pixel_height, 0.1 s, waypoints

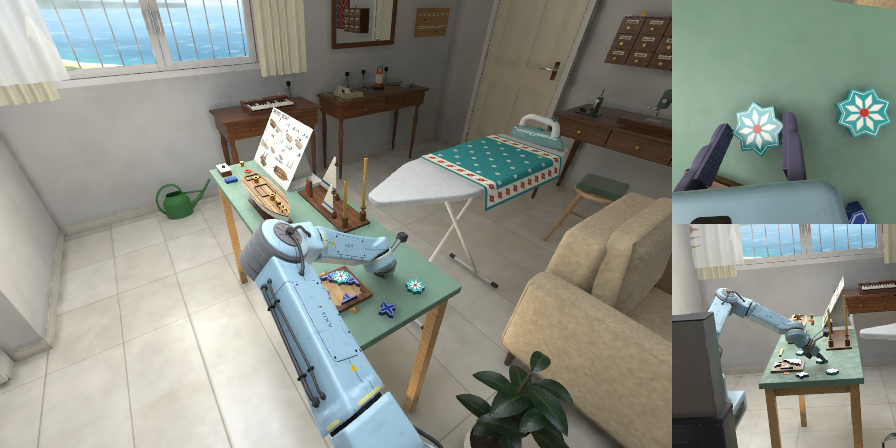R 169 682 730, 35 76 54, 84 -1 -53, 58. Base. Camera 723, 0 58 82, 100 0 0

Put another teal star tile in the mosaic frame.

R376268073500477501496 B500500500
